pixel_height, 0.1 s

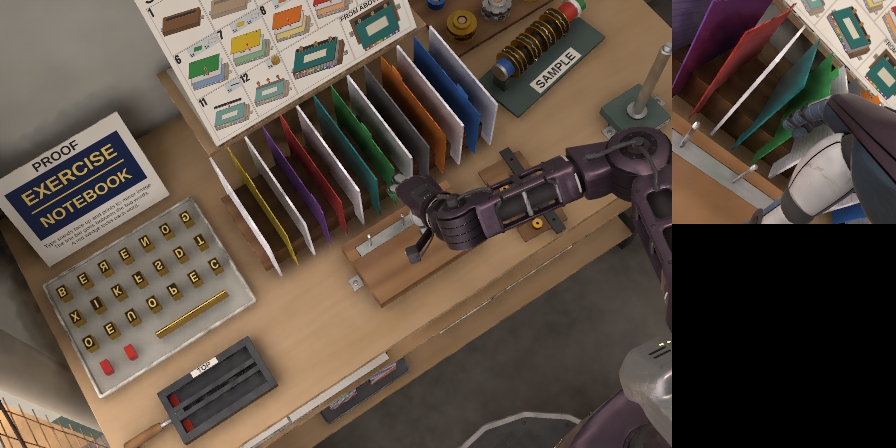R 10 1293 549, -7 99 10, -52 -12 84, 81, tips 13 -10 103, 19 89 104, 5 89 106, -8 34 55, -18 32 50. Base. Camera 1413, -8 92 38, 100 9 0

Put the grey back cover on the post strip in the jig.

R408200140506489498479t500517501i500484501m500489499r500500499l500500500 B500500500
